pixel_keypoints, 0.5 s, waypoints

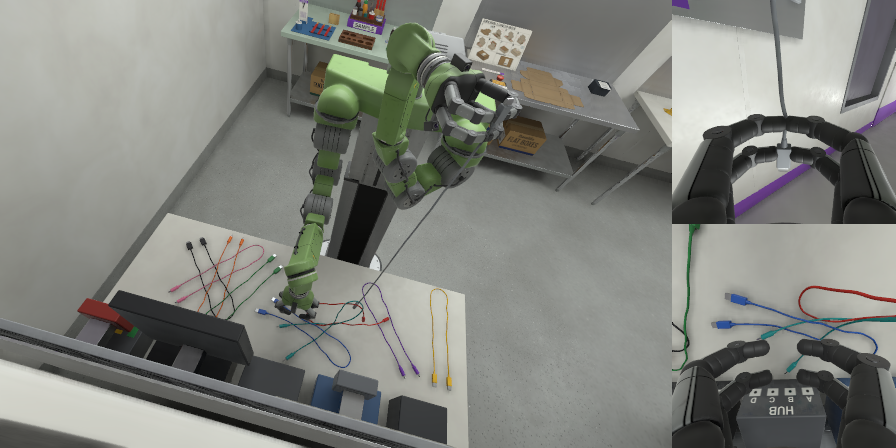R -129 284 1006, -15 61 78, 96 26 -3, 26, tips 18 -21 131, 18 21 131, -18 21 131, -18 -21 131. L 235 -137 450, 37 77 -52, 92 -23 32, 0, tips 19 7 130, 18 -5 129, -18 -13 130, -18 14 130. Base. Camera 1124, 14 -57 -81

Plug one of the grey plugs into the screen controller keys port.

R462604500454625500466630500t500500500i500500500m500500500r500500500 L616284479668348477658350477t500479481i500532469m500532472r500467472 B500500500
